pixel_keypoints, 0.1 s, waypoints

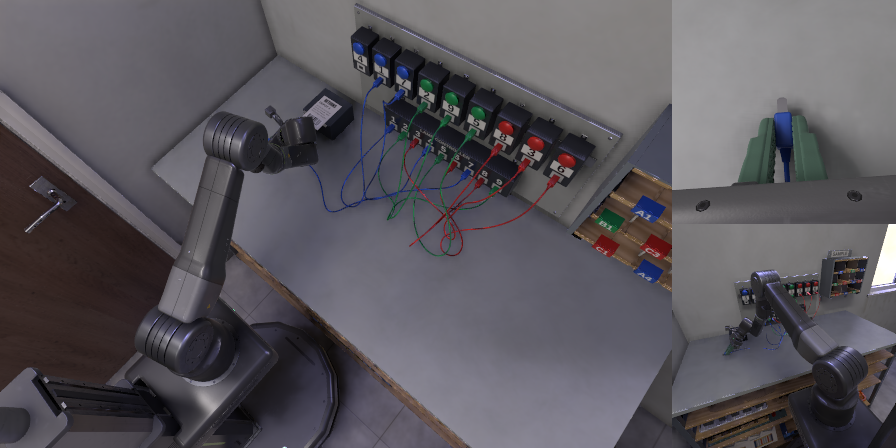R -208 -267 1403, -50 -3 87, 56 -77 30, 13. Base. Camera 1145, -12 -43 -90

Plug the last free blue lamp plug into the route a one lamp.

R448351426434362438438355434 B500501500
